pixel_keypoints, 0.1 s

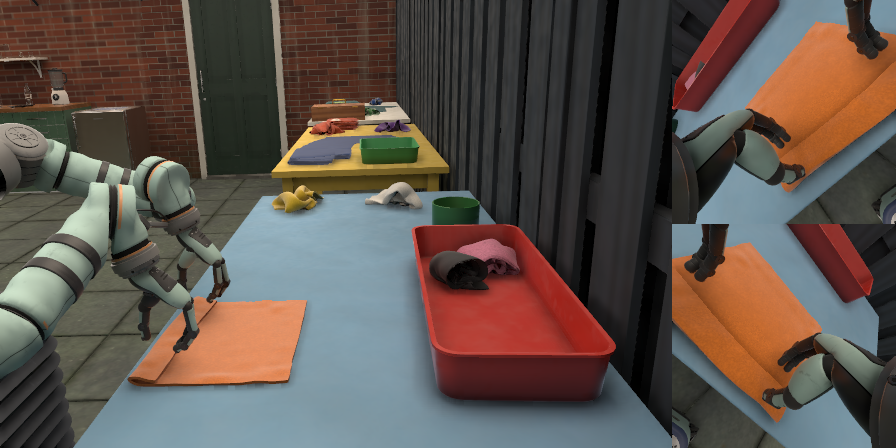R -254 168 790, -25 92 29, 97 25 3, 36, tips 13 15 104, 17 64 105, 4 64 105. L -243 120 946, -25 92 29, -97 -25 -3, 36, tips 12 -15 104, 18 -63 105, 3 -63 105. Base. Camera 425, -4 -96 -29

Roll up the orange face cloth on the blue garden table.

R319559501297667504337675501t500500500i500500500m500500500 L355507501337600502370606500t500500500i500499500m500500500 B500500500
